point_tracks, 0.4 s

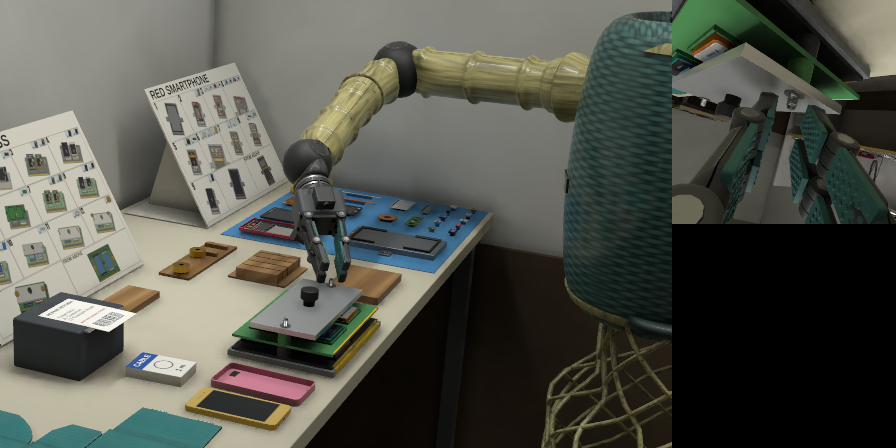R -6 65 1803, 19 74 -65, 96 -1 27, 22. Base. Camera 1494, 7 -95 -30
0: (317.8, 209.1, 1.881)
1: (318.5, 263.8, 1.797)
2: (343.9, 263.2, 1.809)
base: (0.000, 0.000, 0.000)

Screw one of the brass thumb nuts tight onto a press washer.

0: (309.1, 194.6, 1.878)
1: (304.4, 251.2, 1.795)
2: (342.4, 250.6, 1.816)
